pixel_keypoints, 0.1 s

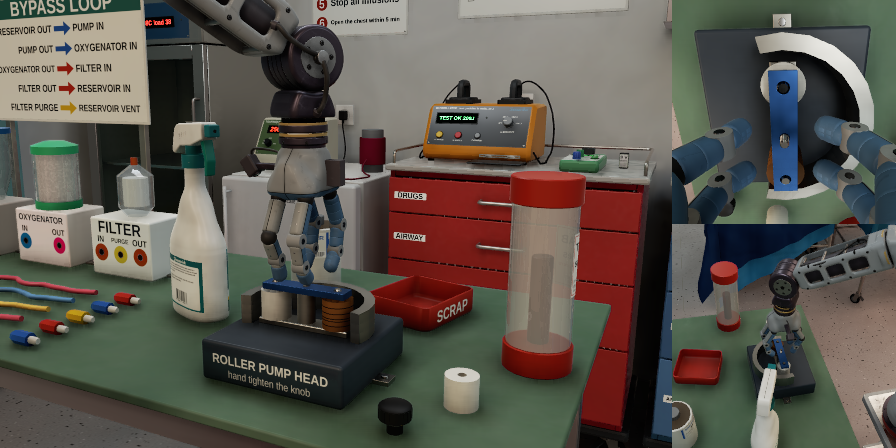R -38 52 831, 1 98 20, 46 -18 87, 46, tips 18 -31 147, 18 31 147, -18 31 146, -18 -30 146. Base. Camera 352, 0 -98 -20

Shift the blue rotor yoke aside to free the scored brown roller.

R468437505457588507481569502i500500500m500500500r500500500 B500500500
